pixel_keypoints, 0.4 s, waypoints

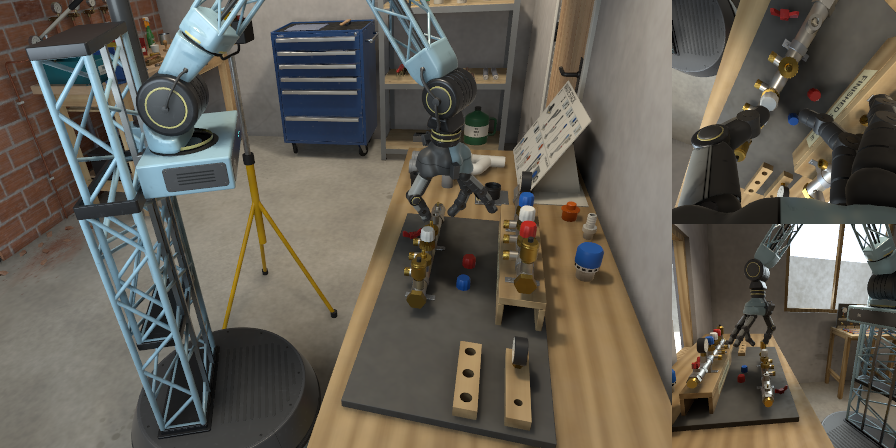R 236 -31 1103, 6 80 59, 98 -17 14, 40, tips 0 -32 175, 30 114 166, 0 31 178, -30 113 166. Base. Camera 733, -7 -86 -51

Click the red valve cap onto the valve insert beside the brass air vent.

R634437546626515517635495552t500498500i500510492m500501500r500510492 B500500500
